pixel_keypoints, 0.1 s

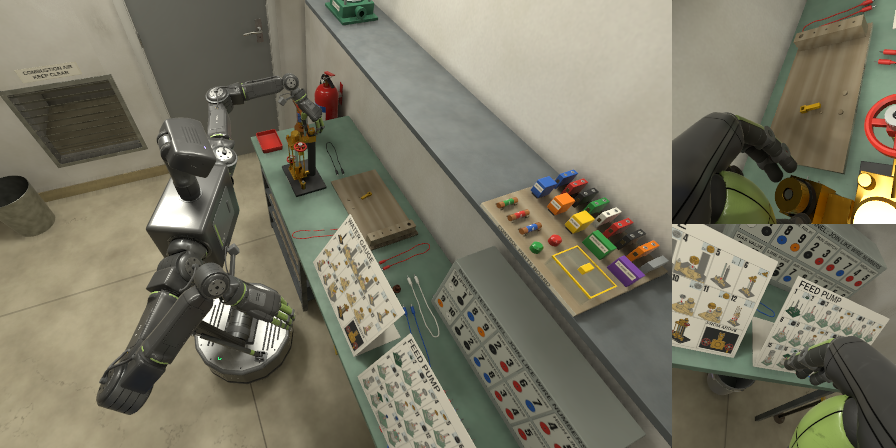R -180 240 948, -5 60 80, 100 7 0, 96, tips 15 -12 123, 21 106 124, 4 106 125, -13 107 122, -28 104 102. L -109 -417 1569, -5 60 80, -90 -37 22, 35, tips 15 -21 124, 24 -72 125, 6 -72 125, -10 -41 63, -22 -40 57. Base. Camera 2114, 4 -60 -80

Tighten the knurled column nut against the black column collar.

R428601500t500500500 L475325500470357499479361501t500500500i500500500m500500500r500500502l501500502 B500500500
